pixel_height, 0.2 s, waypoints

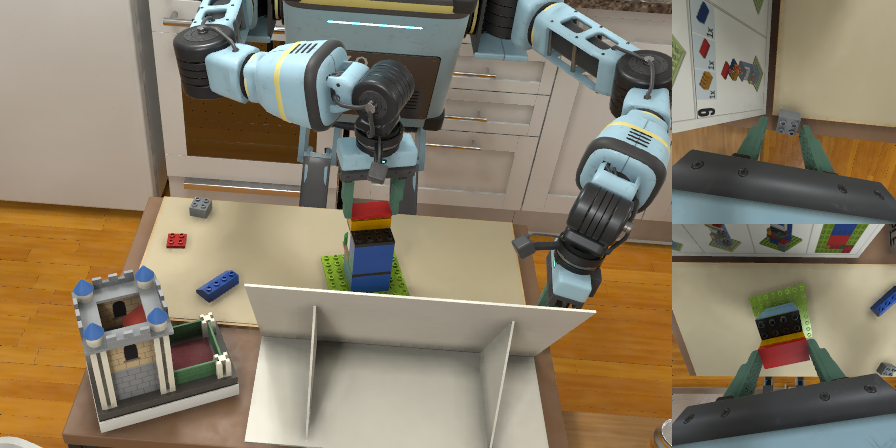R 95 796 965, 0 100 2, -98 0 -18, 63. L 365 906 844, -17 98 -6, 19 9 98, 44. Base. Camera 956, 3 65 76, 100 -5 0

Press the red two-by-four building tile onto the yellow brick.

R369206161500500500490 L542319050
